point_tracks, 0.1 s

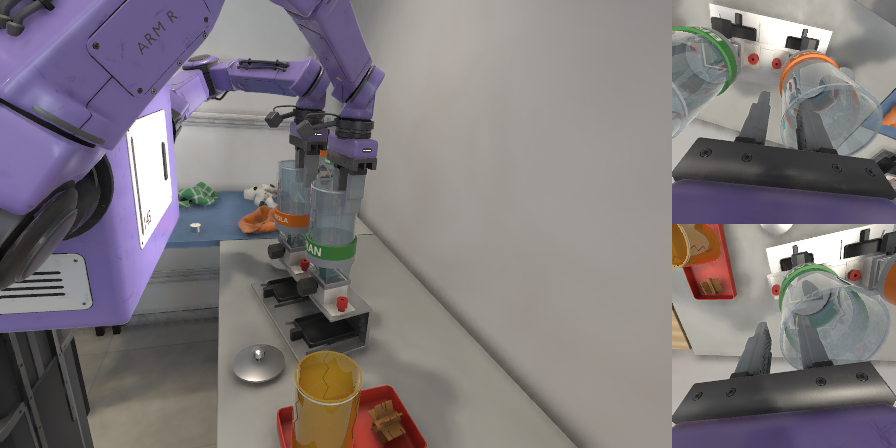R 20 -39 673, -8 93 36, -49 -35 80, 34. L -69 -102 818, -8 93 36, -49 -35 80, 34. Base. Camera 538, 8 -93 -36
0: (351.7, 137.0, 0.630)
1: (353.2, 206.7, 0.651)
2: (338.4, 197.9, 0.695)
10: (307.5, 124.0, 0.775)
11: (299.9, 175.4, 0.840)
12: (309.9, 181.3, 0.797)
base: (0.000, 0.000, 0.000)

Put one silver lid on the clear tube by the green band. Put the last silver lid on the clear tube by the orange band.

0: (351.9, 130.7, 0.626)
1: (353.3, 201.0, 0.647)
2: (338.5, 192.5, 0.691)
10: (307.9, 118.7, 0.772)
11: (300.2, 170.7, 0.836)
12: (310.2, 176.4, 0.793)
